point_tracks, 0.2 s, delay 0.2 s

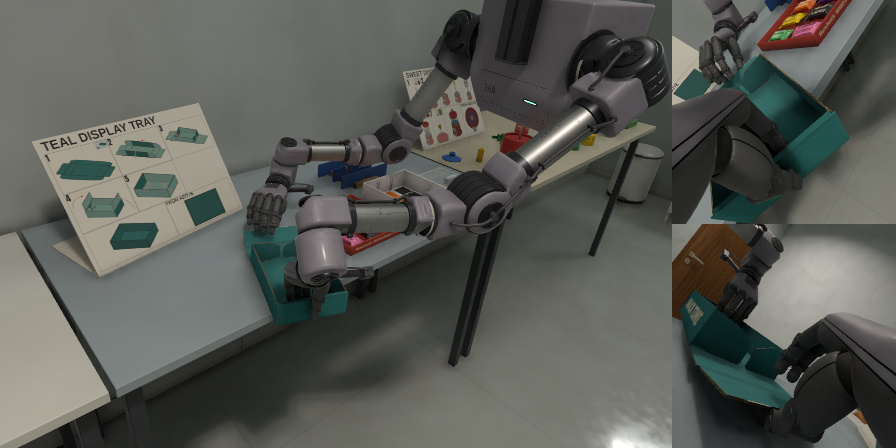R -157 18 1145, -12 96 -25, -4 -26 -97, 38, tips 15 20 125, 23 73 125, 5 74 125, -13 73 122, -34 74 109. L -44 160 921, -7 85 53, 22 53 -82, 4, tips 15 -33 126, 21 -53 125, 5 -51 122, -11 -48 120, -29 -50 109. Base. Camera 1378, 6 -87 -49
0: (277.6, 184.0, 1.175)
1: (272.0, 233.4, 1.173)
2: (267.9, 227.6, 1.117)
3: (0.015, 0.020, 0.125)
4: (0.023, 0.073, 0.125)
5: (0.005, 0.074, 0.125)
6: (-0.013, 0.073, 0.122)
7: (-0.034, 0.074, 0.109)
10: (315.2, 255.0, 0.858)
11: (313.5, 309.1, 0.911)
12: (311.3, 300.9, 0.931)
13: (0.015, -0.033, 0.126)
14: (0.021, -0.053, 0.125)
15: (0.005, -0.051, 0.122)
16: (-0.011, -0.048, 0.120)
17: (-0.029, -0.050, 0.109)
base: (0.000, 0.000, 0.000)

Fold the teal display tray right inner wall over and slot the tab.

5: (0.005, 0.073, 0.125)
6: (-0.014, 0.074, 0.122)
10: (315.2, 253.9, 0.857)
11: (313.9, 309.5, 0.907)
12: (311.0, 298.7, 0.933)
13: (0.015, -0.029, 0.125)
14: (0.021, -0.059, 0.125)
15: (0.005, -0.057, 0.123)
16: (-0.011, -0.055, 0.121)
17: (-0.030, -0.057, 0.109)
